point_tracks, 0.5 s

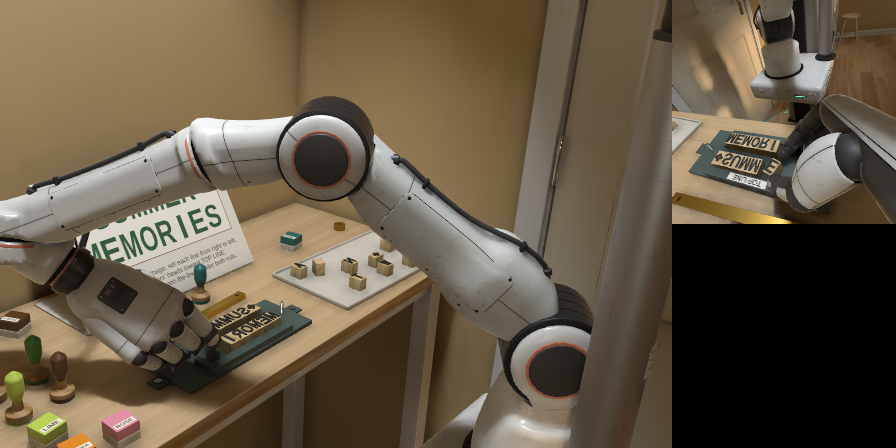R -202 160 1015, 32 48 81, 80 32 -51, 10, tips 22 45 176, 22 91 177, 9 62 93, -14 60 84, -31 58 76. Base. Camera 571, 5 -93 -37
0: (151.4, 300.6, 0.918)
1: (188.4, 328.9, 1.023)
2: (203.1, 337.4, 1.008)
3: (0.022, 0.045, 0.176)
4: (0.022, 0.091, 0.177)
5: (0.009, 0.062, 0.093)
6: (-0.014, 0.060, 0.084)
7: (-0.031, 0.058, 0.076)
base: (0.000, 0.000, 0.000)

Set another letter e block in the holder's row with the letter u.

0: (151.5, 301.1, 0.919)
1: (187.4, 328.8, 1.026)
2: (204.7, 338.7, 1.007)
3: (0.018, 0.040, 0.177)
7: (-0.031, 0.058, 0.075)
